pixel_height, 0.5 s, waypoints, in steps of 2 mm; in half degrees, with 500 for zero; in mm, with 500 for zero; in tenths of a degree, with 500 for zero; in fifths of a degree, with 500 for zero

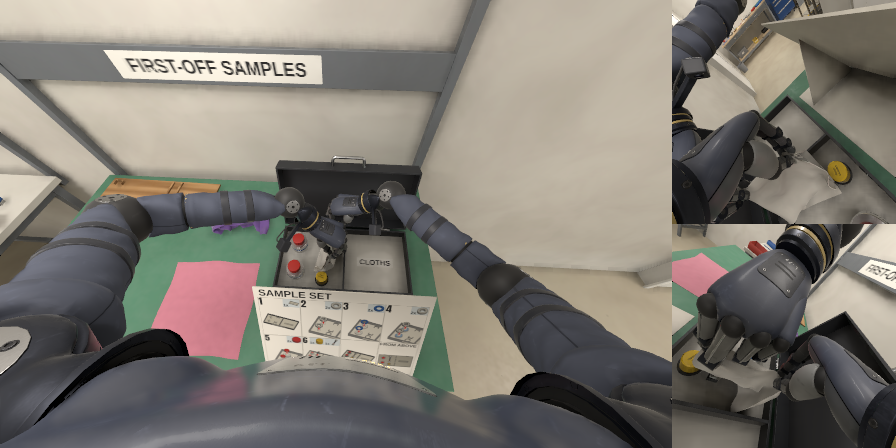R -1 626 401, -21 98 5, -95 -21 23, 0, tips 16 37 125, 17 52 126, 7 50 125, -10 43 56, -22 42 51. L -9 626 298, 3 100 -1, -97 3 25, 0, tips 13 -37 124, 24 -48 125, 6 -50 126, -10 -43 56, -22 -42 51. Base. Head 6 57. Camera 1636, 0 84 54, 100 0 0

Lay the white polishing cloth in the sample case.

R377239461500500499500t504531485i503483493m498486492r500500500l500500500 L378266461503499509500t506471487i496512494m499514492r500500500l500500500 B500500500 E501500
